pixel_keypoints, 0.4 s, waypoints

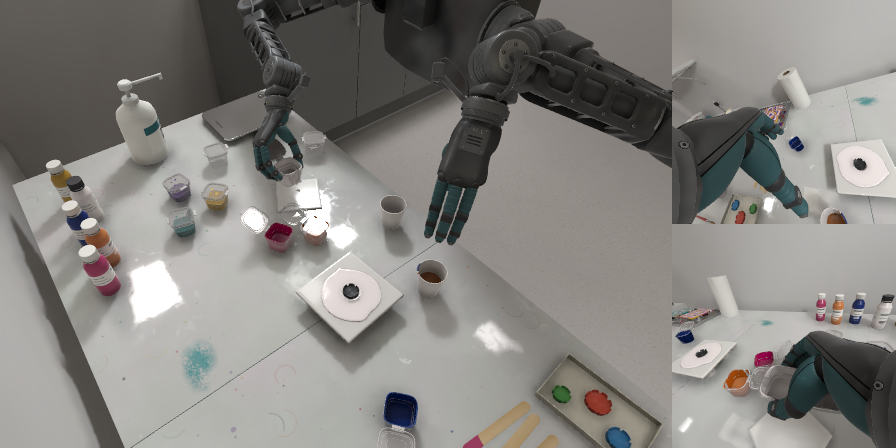R -113 -124 1035, 42 87 25, -75 49 -46, 46, tips 15 13 124, 21 74 125, 4 73 125, -13 69 121. L 162 -26 693, -9 70 71, 35 -65 68, 96, tips 15 12 123, 21 -106 124, 4 -106 125, -13 -107 122. Base. Camera 787, 0 -68 -74

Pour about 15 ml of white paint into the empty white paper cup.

R408361551435427535417437547t500508499i500497500m500497499r500498499 L626377500610440500596510500
